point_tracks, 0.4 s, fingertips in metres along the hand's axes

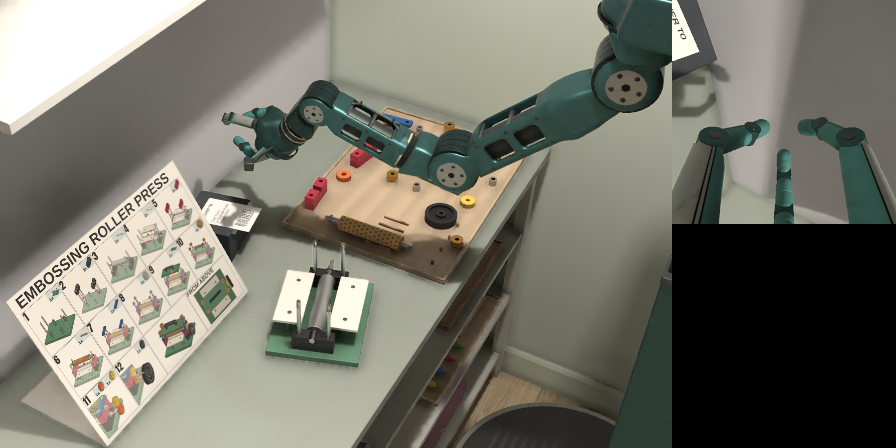R -191 -193 1875, -71 -19 68, -1 -96 -28, 38, tips 0 -28 152, 24 14 152, -24 14 152. Base. Camera 1303, 1 -76 -65
0: (278.7, 133.3, 1.794)
1: (238.7, 139.9, 1.883)
2: (237.5, 110.7, 1.867)
3 thumb: (0.000, -0.028, 0.152)
4 index: (0.024, 0.014, 0.152)
5 middle: (-0.024, 0.014, 0.152)
base: (0.000, 0.000, 0.000)

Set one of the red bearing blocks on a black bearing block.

0: (287.7, 128.0, 1.830)
1: (259.5, 135.7, 1.936)
2: (269.4, 108.5, 1.934)
